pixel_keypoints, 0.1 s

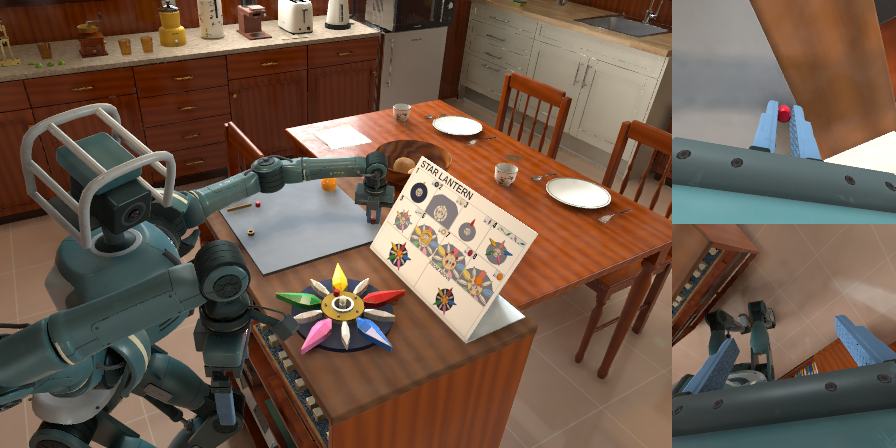R -149 233 788, -3 83 55, -1 55 -84, 110. L 114 -16 1632, 1 70 71, 99 11 -12, 15. Base. Camera 911, 2 -83 -55

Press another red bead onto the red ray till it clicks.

R392645500 L538438491540483492533482491 B500500500
